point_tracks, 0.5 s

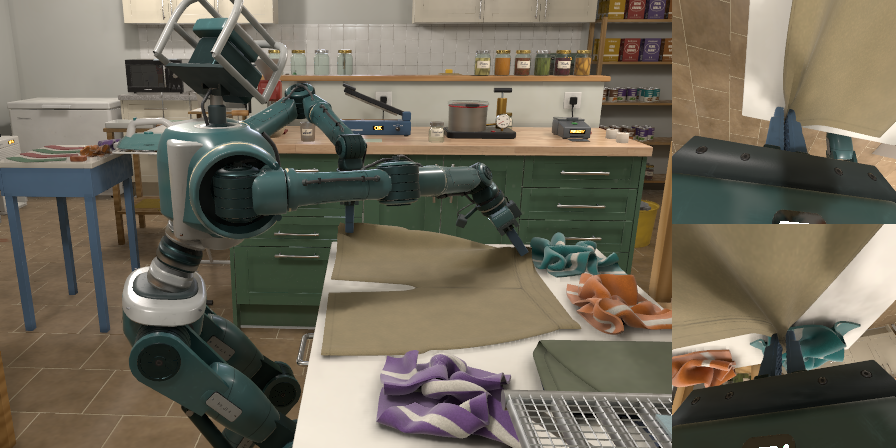R 445 59 1469, 57 80 20, 4 -27 96, 8. L 35 8 1580, -1 96 28, -5 27 -96, 3. Base. Camera 1312, 0 -96 -28
0: (494.2, 207.7, 1.446)
1: (521.6, 249.6, 1.456)
2: (518.7, 246.0, 1.483)
10: (349.2, 180.6, 1.547)
11: (348.4, 227.5, 1.569)
12: (348.7, 224.9, 1.591)
base: (0.000, 0.000, 0.000)

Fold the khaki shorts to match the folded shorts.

0: (496.7, 198.3, 1.432)
1: (524.5, 240.6, 1.441)
2: (522.4, 237.5, 1.465)
10: (350.6, 162.7, 1.506)
11: (349.7, 210.9, 1.529)
12: (349.9, 208.9, 1.548)
